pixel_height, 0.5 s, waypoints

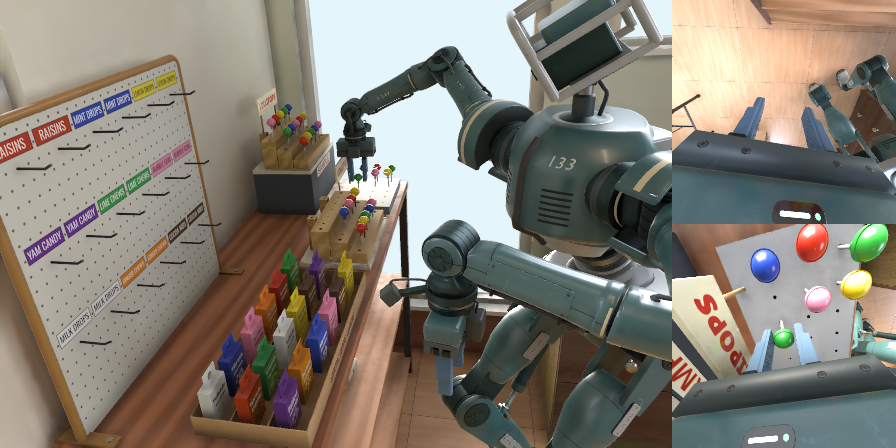R 17 613 1569, 1 100 0, 97 -1 -23, 29. L 121 562 625, 0 100 0, 42 0 91, 53. Base. Camera 686, -4 44 90, 100 9 0

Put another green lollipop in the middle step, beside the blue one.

R358170093500500500492 B500500500
